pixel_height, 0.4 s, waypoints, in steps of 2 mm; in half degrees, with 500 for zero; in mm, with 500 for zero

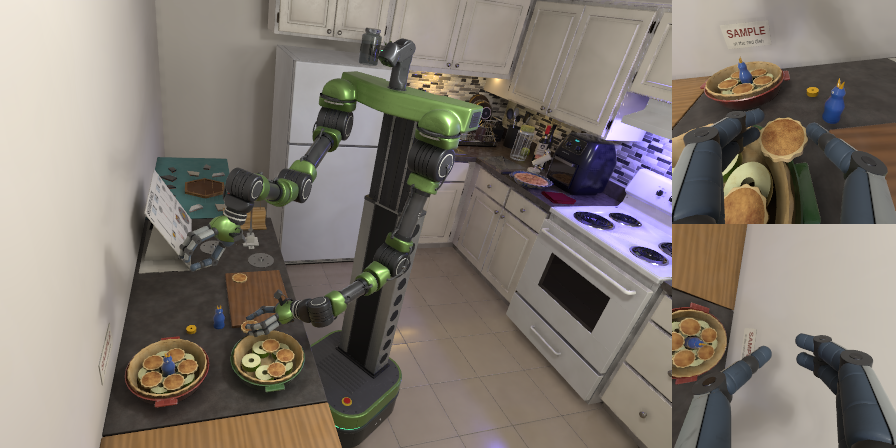R -284 635 902, -60 48 -64, -37 -87 -31, 26, tips 0 -22 145, 12 21 147, -12 21 146. L -150 966 1062, -91 35 -23, -18 16 97, 48, tips 0 33 145, 12 -30 147, -12 -34 147. Camera 1916, 6 47 88, 99 -13 0

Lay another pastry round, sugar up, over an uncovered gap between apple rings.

R190260641500500500501t500499500i500501500m500500500 L253343464502505497497t500498499i500500500m500503499
